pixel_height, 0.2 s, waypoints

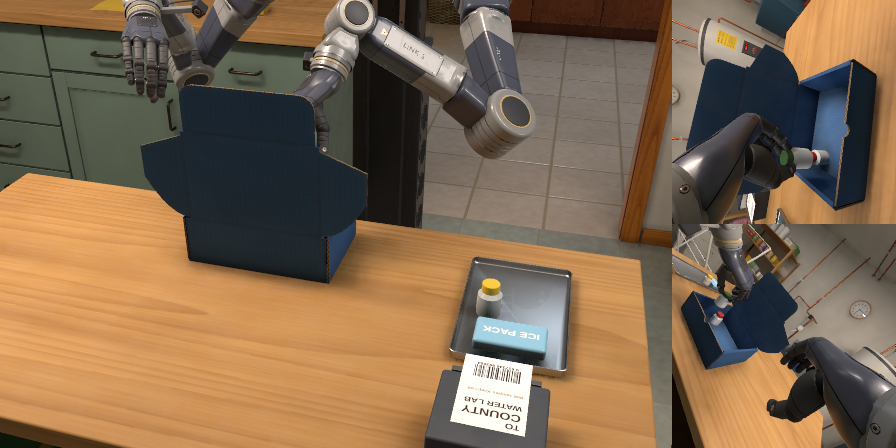R -312 441 1218, -1 88 -47, 31 -44 -84, 58, tips 15 11 124, 21 83 125, 4 84 125, -12 84 122, -27 86 109. L -44 496 1048, 20 88 -43, 85 7 53, 18, tips 15 -30 124, 21 -62 126, 4 -63 125, -13 -56 121, -27 -59 109. Base. Camera 644, 0 50 87, 100 1 0

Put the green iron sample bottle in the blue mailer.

R154091203500500500499t500500500i500500500m500500500r500500500 L309182116500500500485t501487497i500508497m500505498r500500500l500500500 B500500500
